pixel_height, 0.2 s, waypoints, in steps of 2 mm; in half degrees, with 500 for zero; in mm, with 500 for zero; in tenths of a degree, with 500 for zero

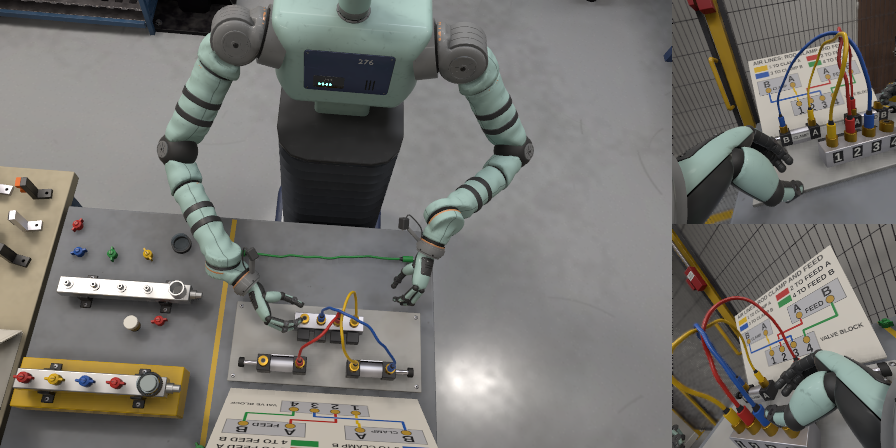R -11 1165 316, 97 24 -5, -6 5 -100, 21, tips 12 22 104, 18 56 105, 4 56 105. L 214 1191 377, -55 81 -22, -15 17 97, 21, tips 12 -22 105, 18 -56 105, 3 -57 105. Base. Camera 2120, 6 91 41, 100 -6 0

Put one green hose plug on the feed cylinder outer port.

R297311478500500501501t501499500i500501500m500501500 L396291464500500500501t500501500i500500500m500499500 B500500500
